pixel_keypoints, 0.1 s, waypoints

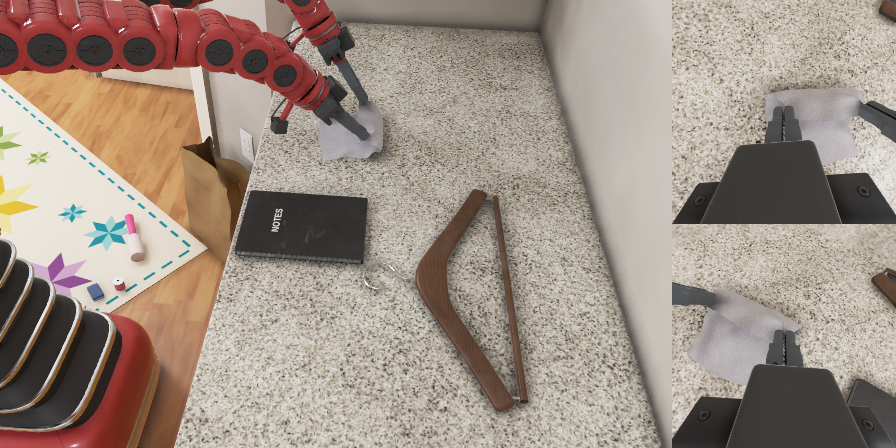R 47 -171 1164, 60 36 71, 37 66 -65, 2. L 51 -256 1249, 50 71 49, -1 57 -82, 1. Camera 757, 1 -71 -70

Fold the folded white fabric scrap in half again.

R467322513505363513510375510 L481241512512319509511310513
